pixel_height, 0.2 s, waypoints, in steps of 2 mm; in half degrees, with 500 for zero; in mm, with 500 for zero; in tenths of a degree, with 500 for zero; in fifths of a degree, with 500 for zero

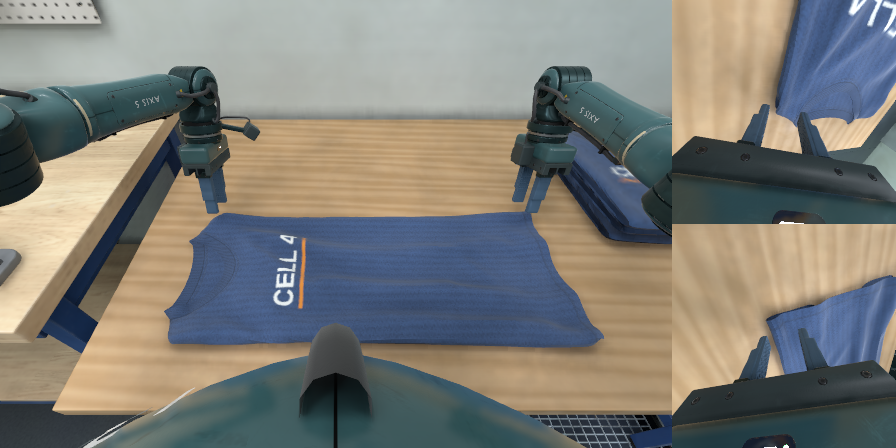R 376 428 445, 0 94 -34, 0 -34 -94, 40. L -236 427 442, 0 94 -34, 0 -34 -94, 40. Base. Head 0 48. Camera 1280, 0 74 67, 100 0 0

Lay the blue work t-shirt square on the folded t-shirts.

R527192436507499501500 L214192436507499500500 B500500500
